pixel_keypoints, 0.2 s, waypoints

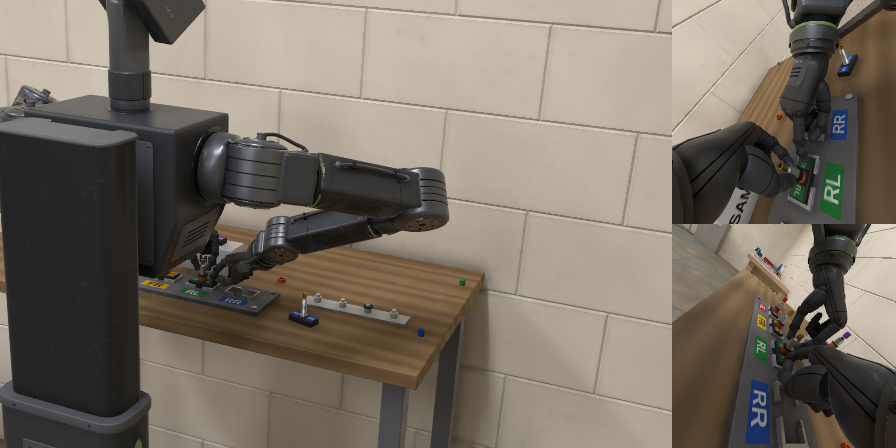R -210 138 1745, -21 87 45, -66 -47 59, 0, tips 27 65 79, 24 92 102, 5 34 54, -8 32 49, -19 31 45. L -273 84 1767, -5 95 31, -89 10 -44, 1, tips 10 -30 104, 17 -50 105, 6 -38 58, -9 -35 52, -18 -34 47. Base. Camera 1567, 5 -95 -31

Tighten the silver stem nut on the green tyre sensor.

R405526501399606500393599500t500500500i500491503m500500501r500500500l500500501 L367476500363561501371559500t502485495i500514494m500500500r500500500l500500500 B500500500
